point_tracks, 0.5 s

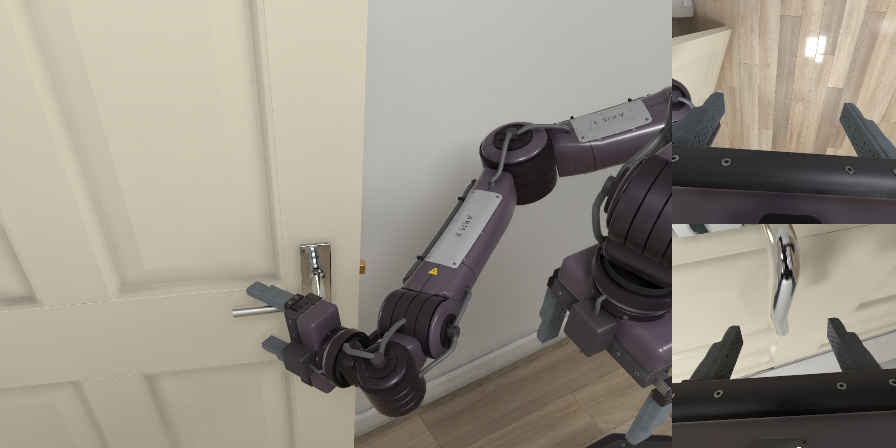R -92 123 907, -74 -24 63, 16 85 51, 80. L 235 140 637, 0 72 70, 46 62 -64, 110. Camera 1746, 0 -71 -70
0: (332.0, 349.8, 0.831)
1: (256.3, 286.7, 0.881)
2: (272.7, 346.3, 0.932)
10: (629.8, 291.1, 0.553)
11: (643.9, 433.2, 0.595)
12: (545.4, 325.0, 0.678)

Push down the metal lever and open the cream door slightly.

0: (327.0, 346.4, 0.837)
1: (252.7, 283.5, 0.889)
2: (269.1, 342.9, 0.939)
10: (628.7, 290.3, 0.554)
11: (642.8, 432.4, 0.596)
12: (544.5, 324.4, 0.679)
